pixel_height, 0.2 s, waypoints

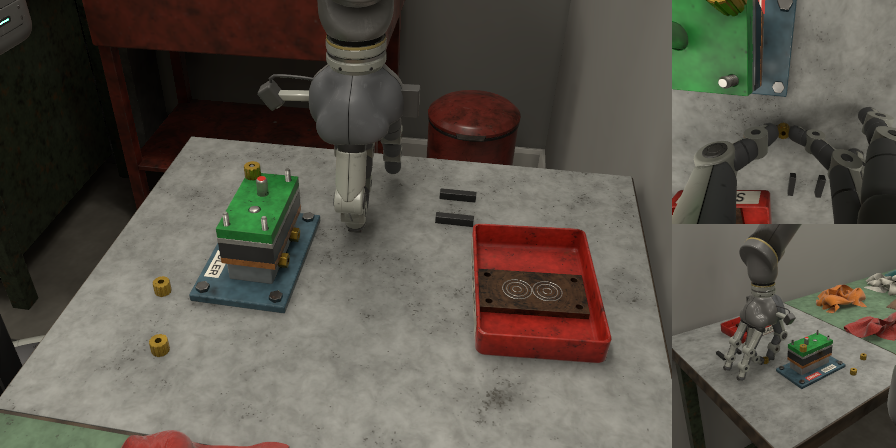R 13 482 674, 0 100 0, 17 0 99, 11, tips 0 -19 175, 30 99 174, 0 15 177, -30 99 175. Base. Camera 512, -2 60 80, 100 3 0

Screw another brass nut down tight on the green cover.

R356186054500497500489t500510496i500496502m500484494r500499501 B500500500
